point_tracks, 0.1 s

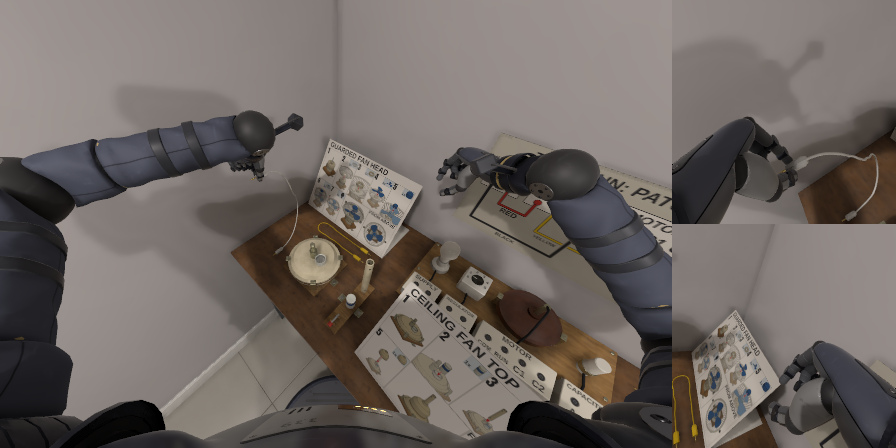R 251 -95 525, -26 36 90, 0 -93 38, 14, tips 15 26 124, 15 67 125, 6 44 74, -10 40 66, -22 39 59. L -214 -132 603, -6 53 84, 66 66 -36, 0, tips 17 -37 124, 18 -58 127, 7 -45 63, -10 -43 55, -22 -42 51. Base. Head 0 50. Camera 735, 0 -64 -76
0: (486.0, 148.7, 0.418)
1: (443.2, 188.8, 0.519)
2: (440.6, 176.2, 0.532)
3: (0.015, 0.026, 0.124)
4: (0.015, 0.067, 0.125)
5: (0.006, 0.044, 0.074)
6: (-0.010, 0.040, 0.066)
7: (-0.022, 0.039, 0.059)
10: (242.8, 135.6, 0.502)
11: (257.5, 176.1, 0.600)
12: (253.5, 171.8, 0.607)
13: (0.017, -0.037, 0.124)
14: (0.018, -0.058, 0.127)
15: (0.007, -0.045, 0.063)
16: (-0.010, -0.043, 0.055)
17: (-0.022, -0.042, 0.051)
base: (0.000, 0.000, 0.000)
head: (0.001, 0.871)

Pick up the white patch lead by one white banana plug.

0: (486.0, 148.7, 0.418)
1: (443.2, 188.7, 0.519)
2: (440.6, 176.3, 0.532)
4: (0.014, 0.067, 0.125)
5: (0.006, 0.043, 0.074)
10: (241.6, 115.5, 0.458)
11: (257.8, 160.6, 0.560)
12: (254.0, 155.6, 0.567)
13: (0.020, -0.054, 0.117)
14: (0.019, -0.039, 0.119)
17: (-0.022, -0.042, 0.050)
head: (0.001, 0.870)
